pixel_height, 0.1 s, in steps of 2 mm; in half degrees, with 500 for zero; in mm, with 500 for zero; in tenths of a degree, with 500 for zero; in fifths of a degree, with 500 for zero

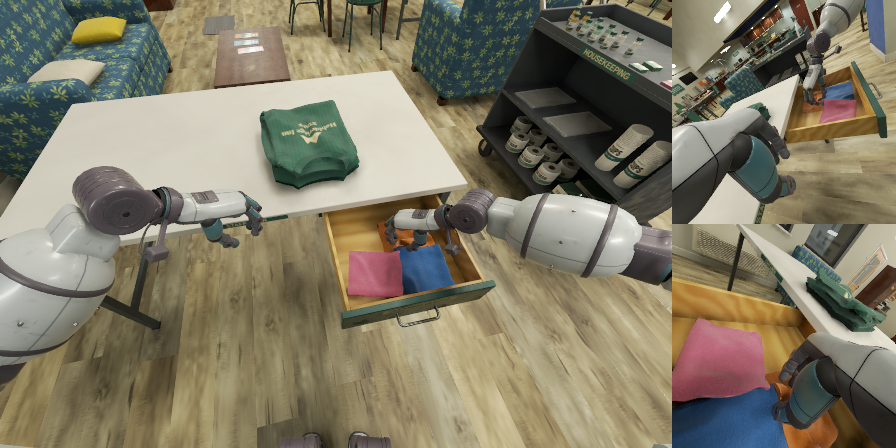R 202 703 422, -2 100 1, -84 -2 55, 35, tips 21 30 153, 30 86 154, 6 86 155. L -214 516 331, 7 100 6, -74 9 -66, 30, tips 21 -33 153, 30 -83 154, 5 -84 154. Base. Head 0 55. Camera 1424, 0 82 57, 100 0 0

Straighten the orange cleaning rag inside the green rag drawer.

R401242361500500500492t500506500i500497500m500495500 L242234454500500500501t500500500i500500500m500500500 B500500500 E500499
